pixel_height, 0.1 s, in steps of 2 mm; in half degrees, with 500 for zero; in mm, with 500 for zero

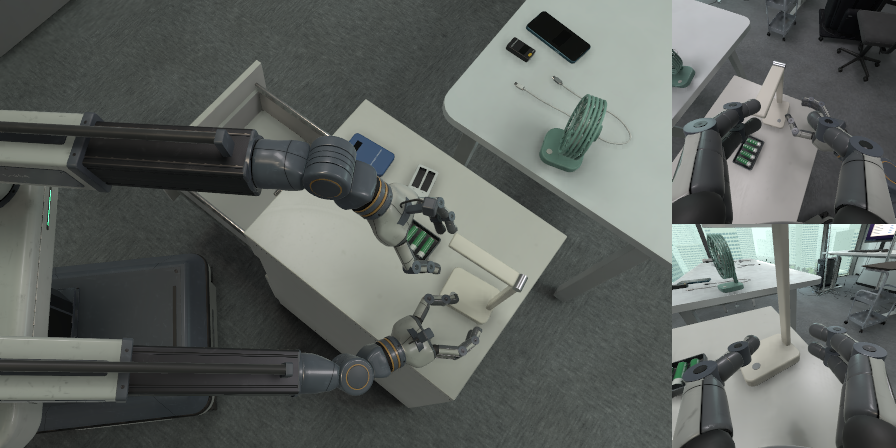R 240 1021 183, 87 21 44, 45 0 -89, 54, tips 0 -36 145, 12 35 146, -12 35 146. L 163 813 258, 70 68 -23, -31 0 -95, 51, tips 0 35 146, 12 -33 147, -12 -33 147. Camera 1818, 0 94 34, 100 0 0

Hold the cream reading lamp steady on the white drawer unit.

R465312398504502494501t500499500i500500500m500500500 L436244502499499498501t500500500i500500500m500500500
